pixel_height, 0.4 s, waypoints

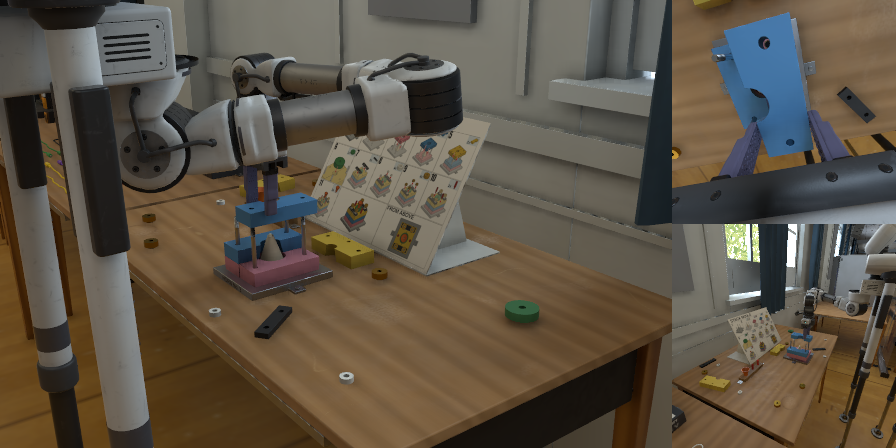R -139 410 1273, -1 100 0, 57 0 -82, 54. Base. Camera 564, -1 33 94, 100 2 0

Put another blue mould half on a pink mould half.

R261216130500500500490 B500500500
